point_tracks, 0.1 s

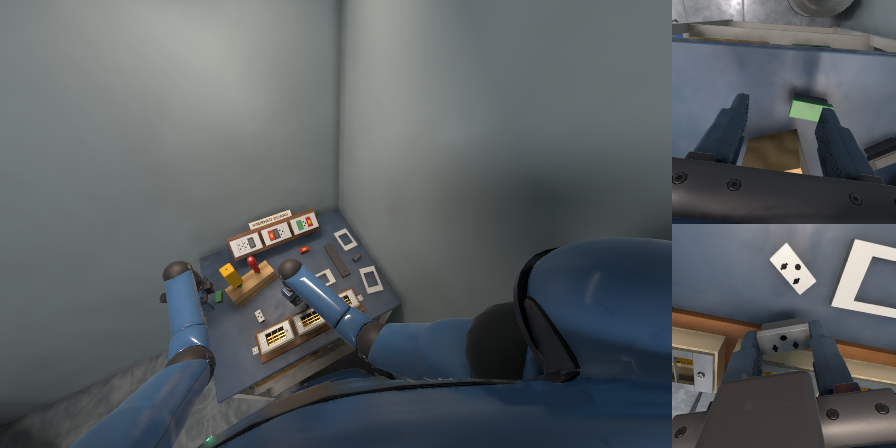R -142 283 865, 0 63 78, 65 -59 48, 46. L -488 294 866, 1 64 77, -33 -73 60, 62. Base. Camera 932, 0 -63 -78
0: (293.9, 283.2, 0.772)
1: (292.0, 302.8, 0.849)
2: (304.3, 290.0, 0.881)
10: (193.6, 286.0, 0.774)
11: (209.0, 289.5, 0.891)
12: (208.7, 309.3, 0.841)
base: (0.000, 0.000, 0.000)

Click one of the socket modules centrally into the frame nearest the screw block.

0: (302.2, 283.1, 0.767)
1: (299.0, 300.2, 0.850)
2: (312.2, 292.3, 0.870)
10: (198.0, 280.2, 0.801)
11: (212.3, 284.0, 0.919)
12: (211.9, 303.1, 0.869)
